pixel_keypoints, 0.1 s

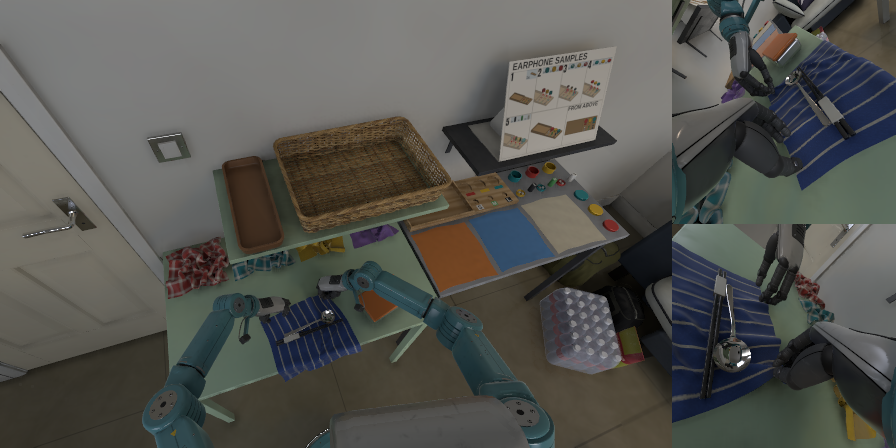R -28 246 1140, -10 57 81, -96 -28 8, 0, tips 16 45 122, 22 55 125, 5 53 123. L -196 302 1087, -4 56 83, -86 40 -31, 38, tips 15 -21 125, 21 -73 125, 4 -73 125. Base. Camera 1095, 6 -58 -81

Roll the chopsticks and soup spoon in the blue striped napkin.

R494583500t502519491i498485494m500495498 L436616502430644499449628503t500508500i500492500m500492500
